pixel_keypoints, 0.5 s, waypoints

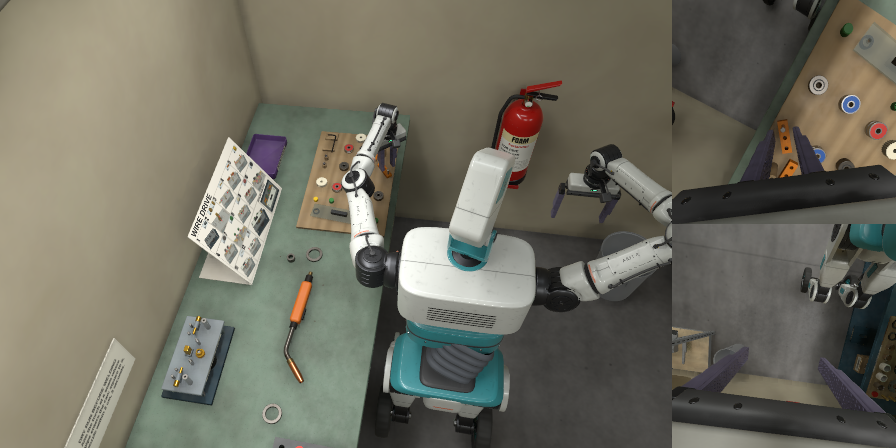R 734 -27 1645, 7 57 82, -98 -11 17, 128. L 190 -219 2013, 8 57 82, -89 40 -20, 33. Base. Camera 1600, -7 -57 -82

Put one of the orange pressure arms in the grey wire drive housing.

R751449500 L551389518544426517557418517 B500500500
